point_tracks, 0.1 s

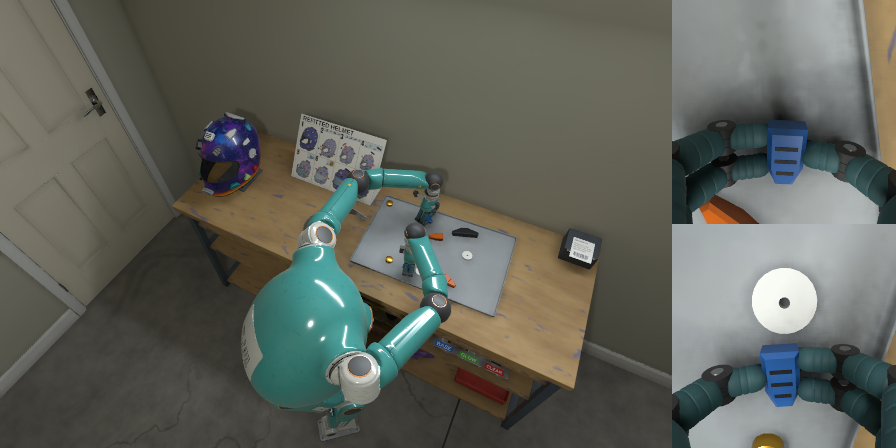R 290 174 1626, 5 61 79, -28 77 -58, 18, tips 0 -20 129, 12 16 130, -12 16 130. L 391 -17 1772, 5 64 77, 72 -55 41, 18, tips 0 19 129, 12 -16 130, -12 -16 130. Base. Camera 2211, -5 -62 -79
0: (411.0, 250.0, 1.532)
1: (409.1, 263.0, 1.637)
2: (407.4, 271.1, 1.615)
3: (0.000, -0.020, 0.129)
4: (0.012, 0.016, 0.130)
5: (-0.012, 0.016, 0.130)
10: (429.2, 200.1, 1.680)
11: (428.6, 216.7, 1.780)
12: (423.0, 221.6, 1.764)
13: (0.000, 0.019, 0.129)
14: (0.012, -0.016, 0.130)
15: (-0.012, -0.016, 0.130)
base: (0.000, 0.000, 0.000)

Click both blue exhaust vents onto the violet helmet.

0: (415.6, 250.4, 1.505)
1: (413.0, 265.2, 1.607)
2: (411.9, 270.2, 1.593)
3: (0.000, -0.008, 0.122)
4: (0.012, 0.004, 0.125)
5: (-0.012, 0.005, 0.125)
10: (430.0, 197.1, 1.654)
11: (429.2, 218.1, 1.740)
12: (425.4, 220.7, 1.729)
13: (0.000, 0.007, 0.122)
14: (0.012, -0.005, 0.125)
15: (-0.012, -0.006, 0.125)
